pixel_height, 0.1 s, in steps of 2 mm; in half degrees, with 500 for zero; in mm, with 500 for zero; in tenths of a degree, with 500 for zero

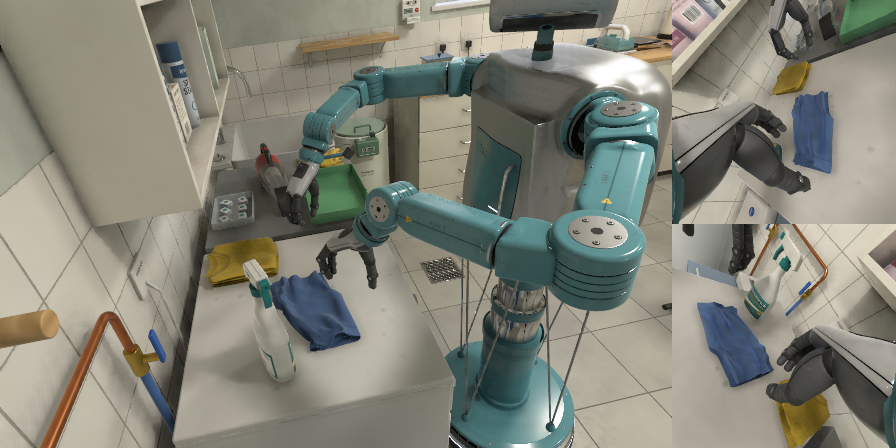R -129 524 875, 0 100 0, -64 0 -77, 32, tips 15 23 124, 21 70 125, 4 71 125. L -23 525 630, 1 100 -1, 86 -1 -51, 77, tips 15 -1 125, 21 -93 126, 4 -93 125. Base. Camera 1555, -6 53 84, 99 10 0

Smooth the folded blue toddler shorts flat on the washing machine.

R308214515500495500504t500498500i501502500m500502500 L347276510501508500512t500506500i500494500m500494500
